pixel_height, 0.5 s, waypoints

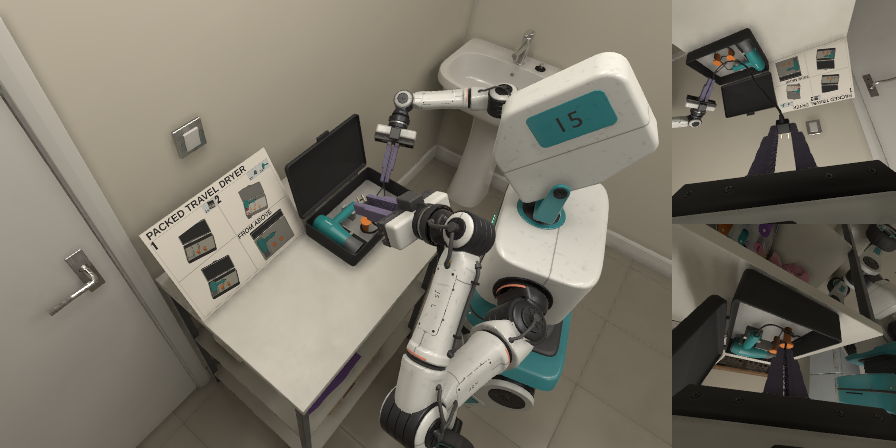R 180 1000 1000, -23 60 -77, 96 0 -29, 3. L 75 652 577, -54 51 67, -78 0 -63, 23. Base. Camera 1106, 2 78 63, 100 -2 0

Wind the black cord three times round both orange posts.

R384181084507498498497 L365204454500500500477 B500500500
